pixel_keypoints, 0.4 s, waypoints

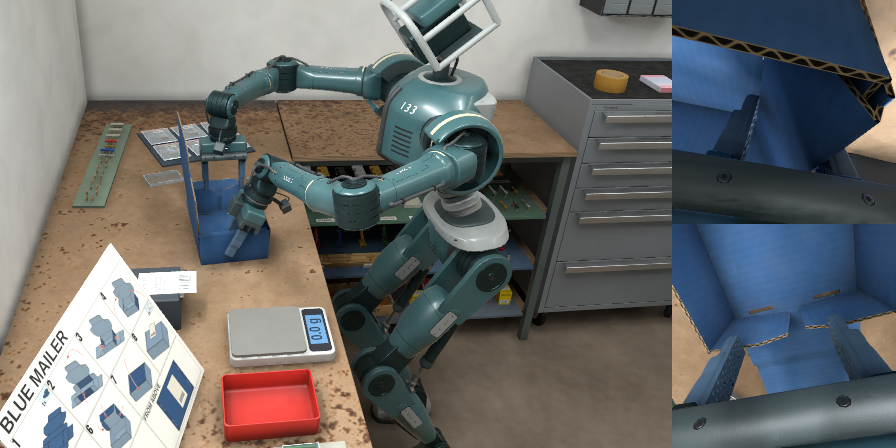R -282 -103 1807, -6 86 50, -96 8 -26, 76. L -245 48 1647, -50 80 32, 27 50 -82, 45. Base. Camera 913, 6 -87 -50

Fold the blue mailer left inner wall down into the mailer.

R386377503403441502370444503 L417469497394537507392529487 B500500500
